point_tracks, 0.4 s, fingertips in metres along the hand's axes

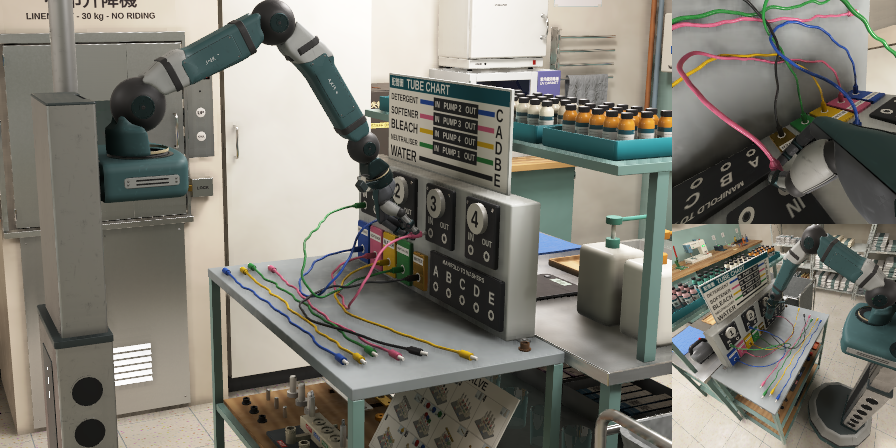R 180 21 2290, 75 64 -16, -26 51 82, 3, tips 15 35 124, 16 60 125, 7 45 62. Camera 707, 0 -98 -22
0: (372.8, 199.4, 2.309)
1: (412.7, 229.3, 2.281)
2: (409.6, 234.1, 2.299)
3 thumb: (0.015, 0.035, 0.124)
4 index: (0.016, 0.060, 0.125)
5 middle: (0.007, 0.045, 0.062)

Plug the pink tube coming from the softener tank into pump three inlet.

0: (374.0, 199.0, 2.311)
1: (413.3, 229.6, 2.283)
2: (410.6, 233.8, 2.299)
3 thumb: (0.017, 0.045, 0.121)
4 index: (0.018, 0.049, 0.121)
5 middle: (0.006, 0.045, 0.063)
